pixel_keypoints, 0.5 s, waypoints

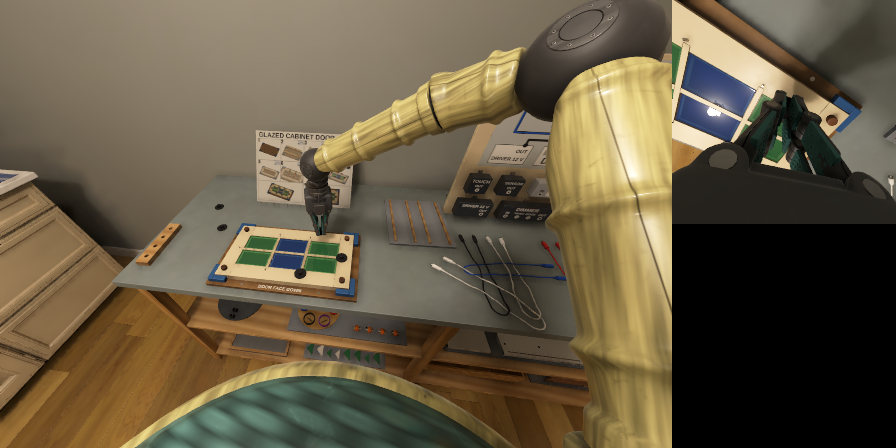R -53 10 760, 1 73 68, 99 -10 10, 7. Base. Camera 620, 0 -73 -68

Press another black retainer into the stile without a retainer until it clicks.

R469469536470510533475509532 B500500500
